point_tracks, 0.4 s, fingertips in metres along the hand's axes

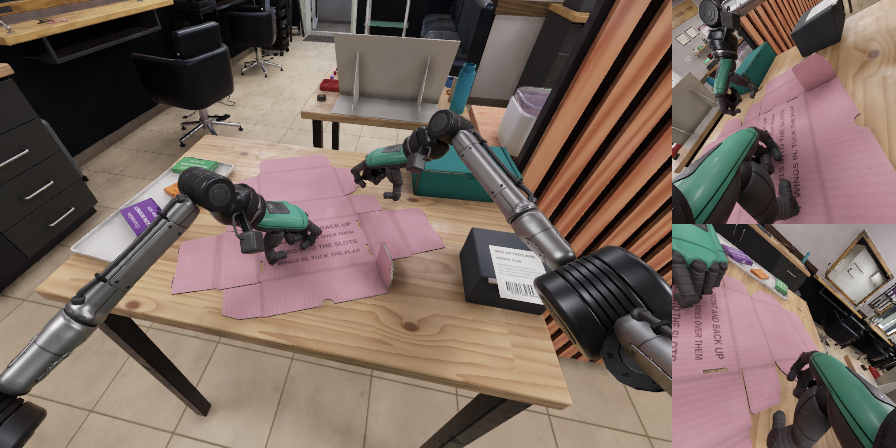R 88 -71 679, -9 68 73, -84 -44 31, 28, tips 16 17 107, 16 77 108, 7 44 74, -10 40 66, -22 39 60. L -81 59 568, -1 71 71, -83 39 -40, 16, tips 16 -25 103, 18 -68 105, 6 -44 70, -10 -41 62, -22 -40 56. Base. Head -6 34. Camera 433, 2 -72 -69
0: (383.9, 147.1, 0.592)
1: (382.4, 196.7, 0.672)
2: (363.8, 188.1, 0.687)
3 thumb: (0.016, 0.017, 0.107)
4 index: (0.016, 0.077, 0.108)
5 middle: (0.007, 0.044, 0.074)
6 ring: (-0.010, 0.040, 0.066)
7 little: (-0.022, 0.039, 0.060)
10: (286.2, 207.1, 0.483)
11: (284.6, 257.5, 0.561)
12: (301.1, 249.6, 0.575)
13 thumb: (0.016, -0.025, 0.103)
14 index: (0.018, -0.068, 0.105)
15 middle: (0.006, -0.044, 0.070)
16 ring: (-0.010, -0.041, 0.062)
17 little: (-0.022, -0.040, 0.056)
base: (0.000, 0.000, 0.000)
head: (-0.106, 0.593)

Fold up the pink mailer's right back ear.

0: (380.6, 154.8, 0.608)
1: (379.5, 202.4, 0.688)
2: (361.4, 194.0, 0.703)
3 thumb: (0.016, 0.017, 0.106)
4 index: (0.016, 0.076, 0.108)
5 middle: (0.007, 0.044, 0.073)
7 little: (-0.021, 0.039, 0.059)
10: (286.7, 213.6, 0.494)
11: (283.7, 263.3, 0.570)
12: (301.9, 254.5, 0.586)
13 thumb: (0.017, -0.023, 0.106)
14 index: (0.017, -0.071, 0.107)
15 middle: (0.006, -0.044, 0.072)
16 ring: (-0.010, -0.041, 0.064)
17 little: (-0.021, -0.040, 0.057)
